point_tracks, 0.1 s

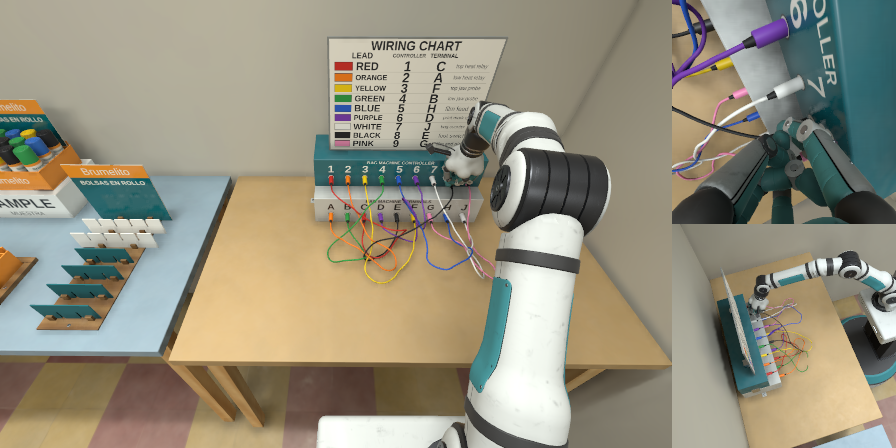R 348 -119 930, 1 48 88, 96 -24 12, 21, tips 0 25 105, 5 -8 146, 10 15 149, 4 -11 125, 24 10 79. Base. Head 0 45. Camera 1557, 0 -71 -71
0: (466.0, 156.4, 0.825)
1: (445.3, 184.7, 0.928)
2: (457.7, 181.6, 0.933)
3: (0.000, 0.025, 0.105)
4: (0.005, -0.008, 0.146)
5: (0.010, 0.015, 0.149)
6: (0.004, -0.011, 0.125)
7: (0.024, 0.010, 0.079)
base: (0.000, 0.000, 0.000)
head: (0.001, 0.785)

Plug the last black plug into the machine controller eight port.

0: (465.7, 156.2, 0.828)
1: (444.7, 184.4, 0.931)
2: (457.7, 181.1, 0.937)
3: (0.000, 0.028, 0.099)
4: (0.014, 0.000, 0.147)
5: (0.006, 0.005, 0.143)
6: (0.012, -0.017, 0.113)
7: (0.021, 0.007, 0.092)
